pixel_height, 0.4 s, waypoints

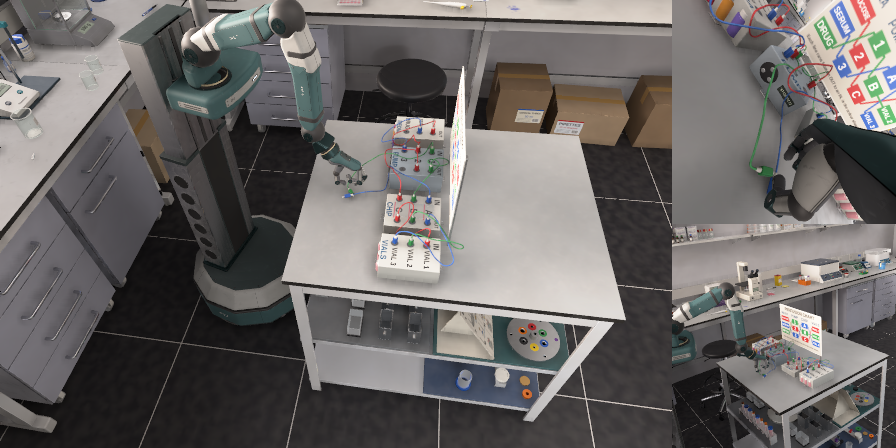R -5 1137 1135, -2 97 -24, 99 -1 -11, 14, tips 17 27 107, 17 67 107, 6 43 74. Base. Camera 1173, -4 76 65, 100 5 0

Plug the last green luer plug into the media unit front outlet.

R349186032500499500499t500500500i500499500m500500500 B500500500
